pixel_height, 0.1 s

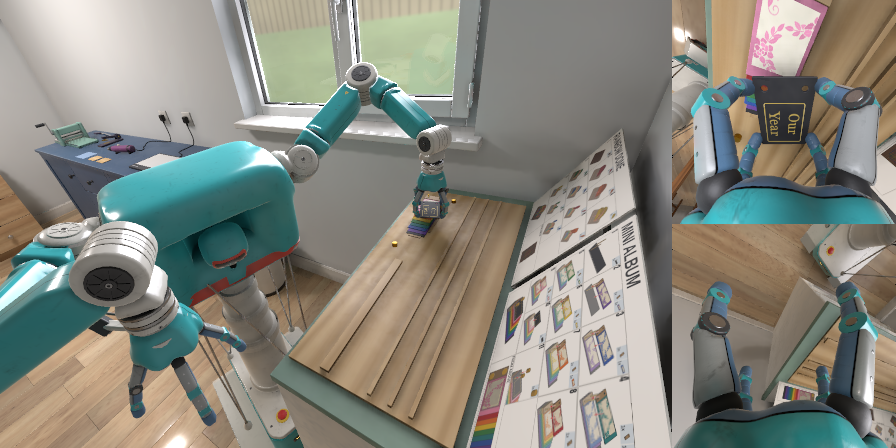R -258 403 253, -1 100 0, 80 1 60, 126, tips 0 -73 123, 72 0 123, 0 72 123, -72 0 123. L 220 531 823, -1 100 1, 86 0 51, 84, tips 0 49 123, 47 0 123, 0 -48 123, -48 0 123. Base. Camera 611, -7 56 83, 99 13 0

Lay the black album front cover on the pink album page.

R192374208 L428200080500524500485t500498500i495500500m499506500r506500500 B500500500
